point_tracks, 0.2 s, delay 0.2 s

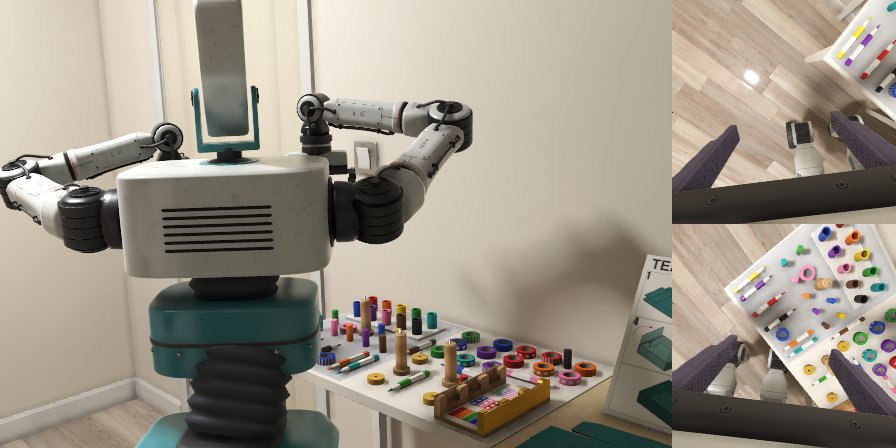R -34 9 1630, 4 98 20, 100 -3 -5, 128. L -345 70 1628, 4 98 20, 100 -3 -4, 128. Base. Camera 618, -4 -98 -20
0: (316.7, 172.2, 1.607)
1: (285.4, 228.0, 1.634)
2: (353.2, 225.9, 1.627)
10: (171.6, 200.9, 1.605)
11: (210.0, 254.2, 1.625)
12: (142.7, 256.4, 1.632)
base: (0.000, 0.000, 0.000)

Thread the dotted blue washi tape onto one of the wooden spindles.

0: (316.7, 172.0, 1.605)
1: (285.3, 227.8, 1.633)
2: (353.2, 225.7, 1.625)
10: (171.5, 200.7, 1.603)
11: (209.9, 254.0, 1.624)
12: (142.6, 256.2, 1.631)
base: (0.032, 0.000, 0.000)
